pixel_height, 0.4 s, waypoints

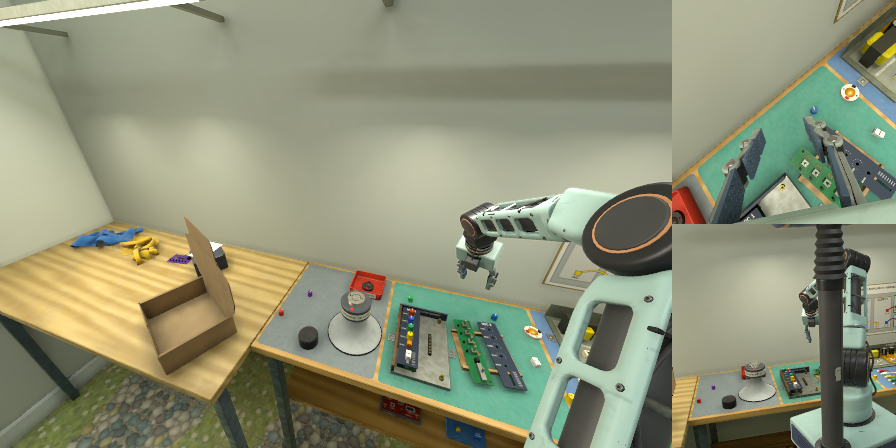R 435 511 602, 35 88 32, 71 -3 -71, 62. Camera 674, 0 47 88, 100 0 0

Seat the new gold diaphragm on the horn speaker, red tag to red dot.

R513296126505541488500
